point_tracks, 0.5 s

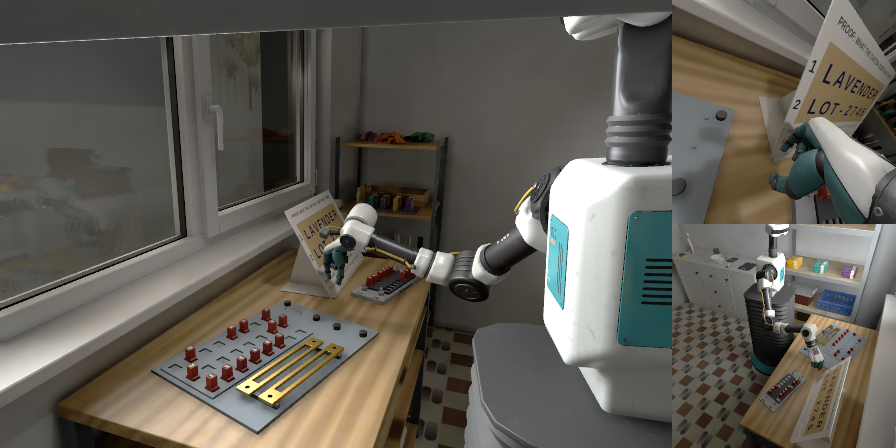R -6 158 1244, -2 97 24, -53 -22 82, 22, tips 15 21 125, 15 73 126, 6 43 74, -9 40 66, -21 39 60. Base. Camera 544, 2 -97 -25
0: (333.9, 237.4, 1.215)
1: (336.8, 278.9, 1.227)
2: (329.2, 274.3, 1.261)
3: (0.015, 0.021, 0.125)
4: (0.015, 0.073, 0.126)
5: (0.006, 0.043, 0.074)
6: (-0.009, 0.040, 0.066)
7: (-0.021, 0.039, 0.060)
base: (0.000, 0.000, 0.000)

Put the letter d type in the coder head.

0: (304.3, 240.8, 1.174)
1: (307.5, 283.8, 1.186)
2: (301.4, 278.8, 1.222)
7: (-0.021, 0.039, 0.059)
